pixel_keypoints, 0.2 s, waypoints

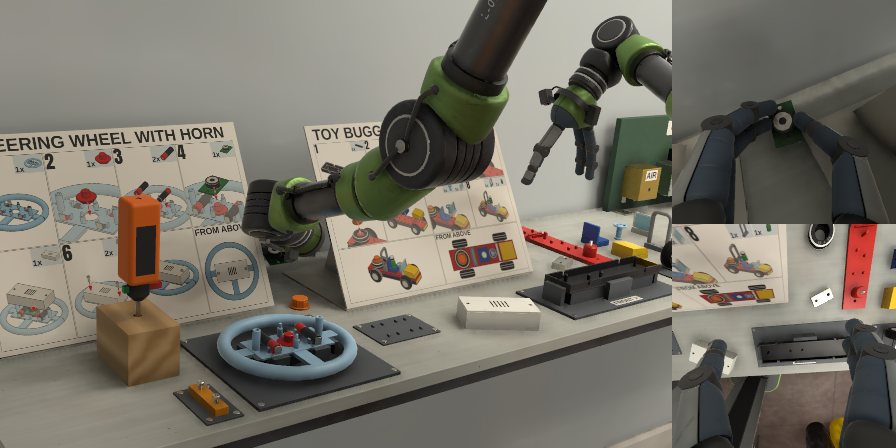R 383 -88 1552, -15 91 39, 81 -11 58, 126, tips 0 -75 146, 12 74 147, -12 74 147. L -101 39 1517, -32 18 93, 93 24 27, 20, tips 0 19 145, 12 -16 146, -12 -20 147. Base. Camera 524, 7 -96 -28

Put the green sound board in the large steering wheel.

R737323500690428500746417500 L461522486455528489442520493t500497499i500499500m500505498
